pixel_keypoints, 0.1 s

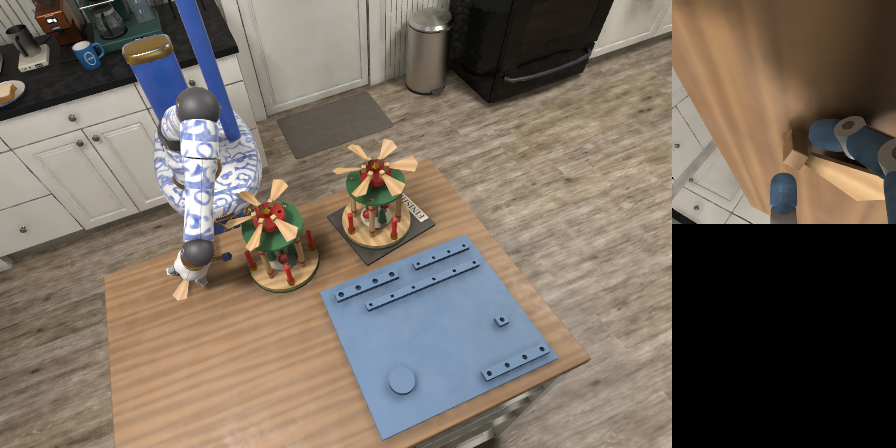R -421 134 1214, -39 28 88, -23 89 -39, 95, tips 0 -114 126, 23 13 147, -23 13 147. Base. Camera 1033, -8 -61 -79

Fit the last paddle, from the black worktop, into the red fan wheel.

R357556502360540503345599501t500500500i500500501m500500500 B500500500
